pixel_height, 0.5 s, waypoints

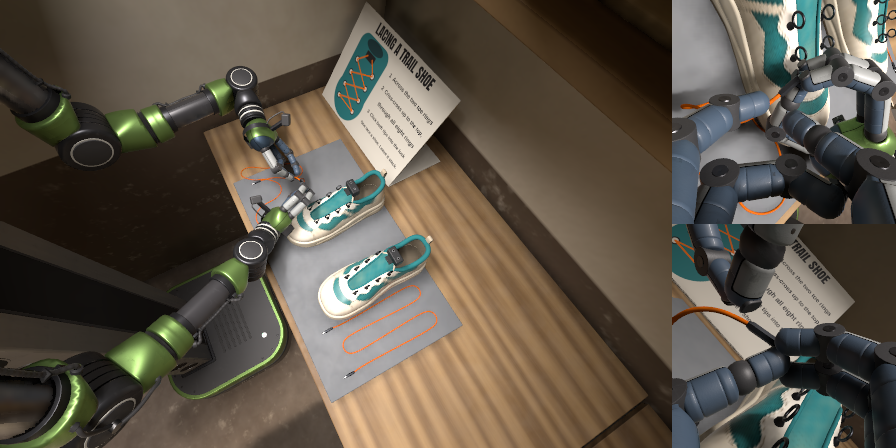R -69 678 411, 65 -17 74, 35 -80 -49, 0, tips 0 -5 128, 12 4 131, -12 3 130. L -115 667 438, 53 67 -52, -13 -54 -83, 0, tips 0 8 145, 12 -18 147, -12 21 97. Base. Camera 800, 0 91 41, 100 0 0

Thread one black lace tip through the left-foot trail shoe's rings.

R307185123500500500500t500501500i500498498m500498499 L295179123518509488500t500500500i500501500m500500500 B499500500
